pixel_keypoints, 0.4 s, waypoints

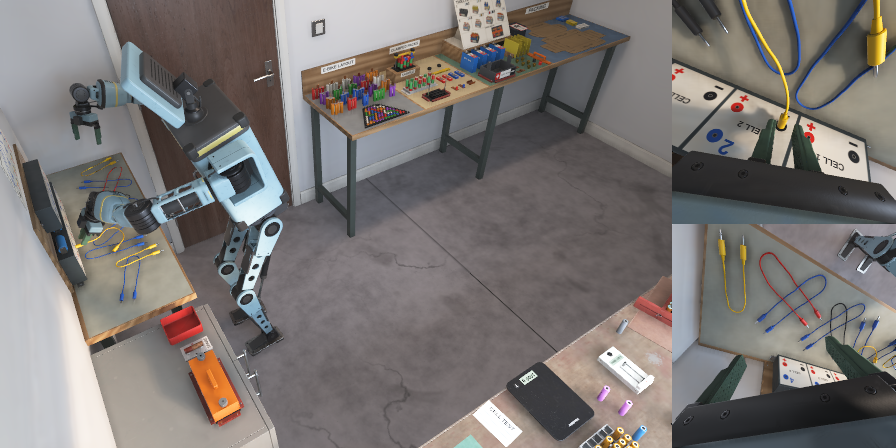R -1108 -378 2203, -7 87 48, 94 22 -27, 110. L -1005 61 1960, -55 71 44, 54 70 -47, 23. Base. Camera 1432, -2 -73 -68

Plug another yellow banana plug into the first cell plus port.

R248333500241369499265376500 L281467516276511506268500509 B500500500
